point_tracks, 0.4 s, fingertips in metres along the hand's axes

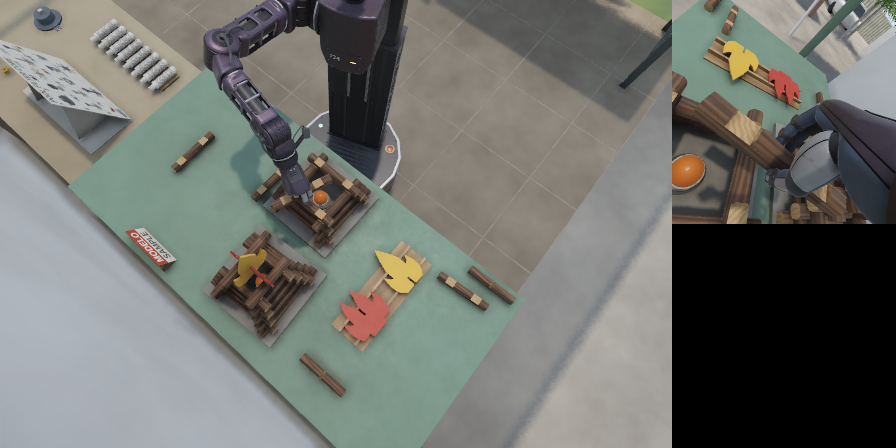R -93 -90 1111, -1 31 95, 47 84 -27, 21, tips 11 23 104, 19 56 105, 5 56 105, -8 35 47, -18 35 42. Base. Camera 1225, 0 -31 -95
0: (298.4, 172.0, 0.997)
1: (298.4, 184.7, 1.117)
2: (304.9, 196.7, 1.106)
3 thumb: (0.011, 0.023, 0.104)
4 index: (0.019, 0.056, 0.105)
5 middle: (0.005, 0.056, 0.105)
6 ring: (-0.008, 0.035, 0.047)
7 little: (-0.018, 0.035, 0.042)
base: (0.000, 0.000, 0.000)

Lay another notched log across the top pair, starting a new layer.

0: (331.7, 174.0, 1.023)
1: (328.2, 189.3, 1.140)
2: (335.0, 194.9, 1.135)
3 thumb: (0.013, 0.044, 0.097)
4 index: (0.019, 0.045, 0.102)
5 middle: (0.004, 0.046, 0.101)
6 ring: (-0.008, 0.034, 0.047)
